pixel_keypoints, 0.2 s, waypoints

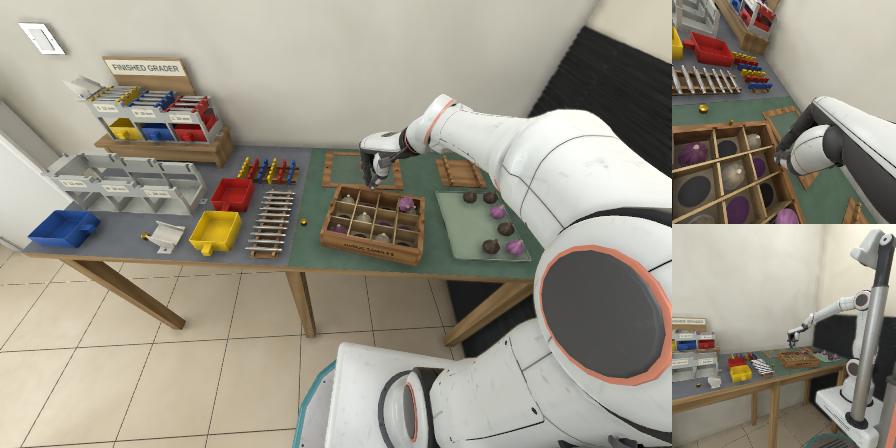R 103 -123 729, -3 57 82, -52 -71 48, 0, tips 21 57 177, 24 74 179, 9 62 101, -14 57 90, -30 56 81. Base. Camera 614, 0 -64 -77

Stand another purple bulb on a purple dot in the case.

R552395478548444488541437489t500491500i498513501m500500505r500500504l500500503 B500500500
